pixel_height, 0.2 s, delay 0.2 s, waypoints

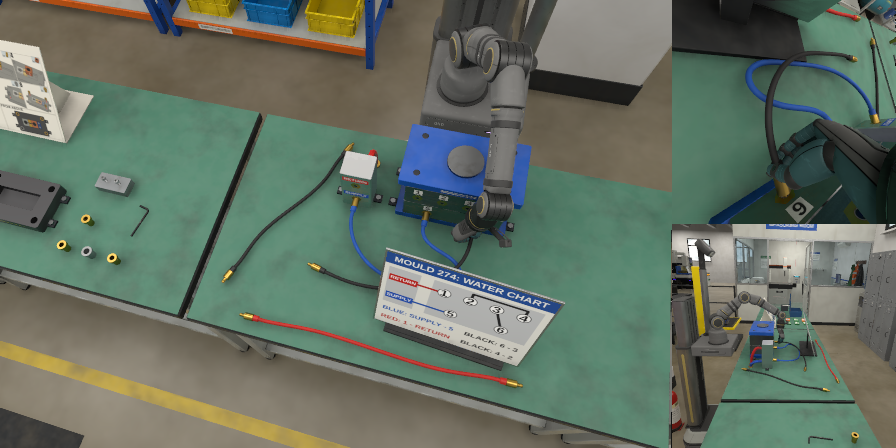R 275 1213 494, 43 88 21, -88 46 -9, 7, tips 16 30 104, 17 51 106, 4 49 105. Base. Camera 1268, -6 91 41, 100 7 0

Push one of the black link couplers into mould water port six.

R471232054502500501493t501531484i500476489m500489495 B500500500
